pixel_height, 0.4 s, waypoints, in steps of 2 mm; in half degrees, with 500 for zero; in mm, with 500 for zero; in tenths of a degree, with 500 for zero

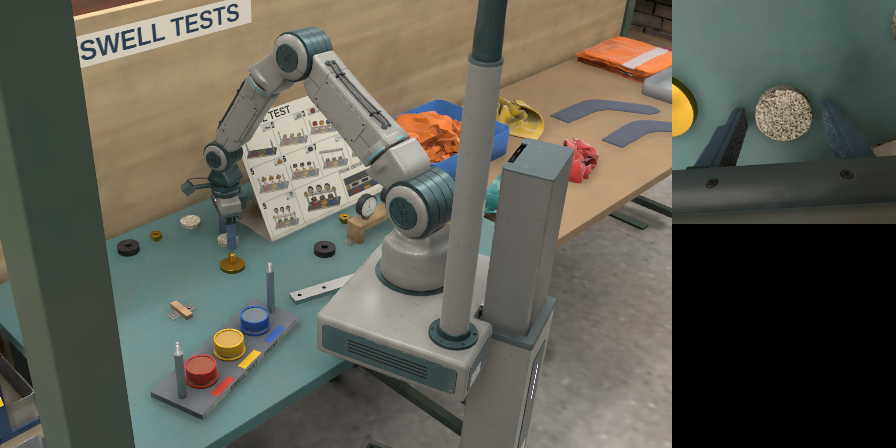R -237 1110 1732, 0 100 0, -35 0 94, 65. Base. Camera 1967, 1 53 85, 100 -2 0

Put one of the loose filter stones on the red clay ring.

R227235429500500500472 B500500500
